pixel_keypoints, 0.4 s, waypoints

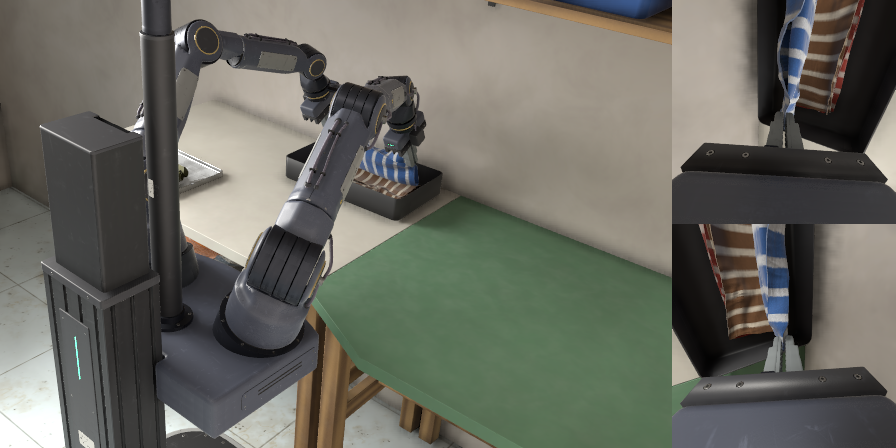R 182 -156 1970, 23 62 75, 56 -72 41, 5. L -13 -245 2086, 24 62 75, -56 72 -41, 3. Base. Camera 919, 7 -87 -49

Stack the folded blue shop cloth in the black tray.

R562364504565425500572413503 L480319501488376500492370499 B500500500
